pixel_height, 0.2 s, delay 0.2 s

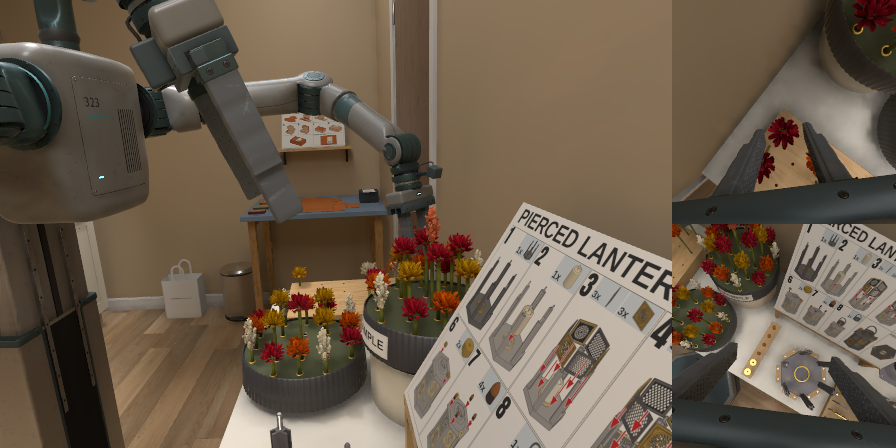R -71 58 395, 35 93 14, 37 0 -93, 128. L 187 308 916, 15 98 -14, -70 0 -72, 53. Base. Camera 475, -1 23 97, 100 5 0

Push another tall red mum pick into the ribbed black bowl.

R265192417500500500500 L421259163500500500481 B500500500
